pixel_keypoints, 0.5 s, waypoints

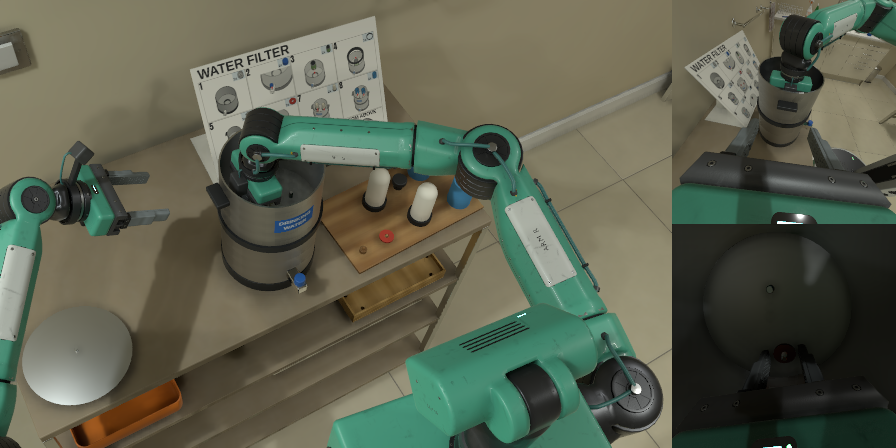R -161 -28 1423, -19 57 80, 51 75 -42, 41. L -304 -46 1242, 71 -8 70, 51 75 -42, 72. Base. Camera 1374, 10 -54 -84

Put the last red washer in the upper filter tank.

R426339408411391416427429414 L247464500 B500500500
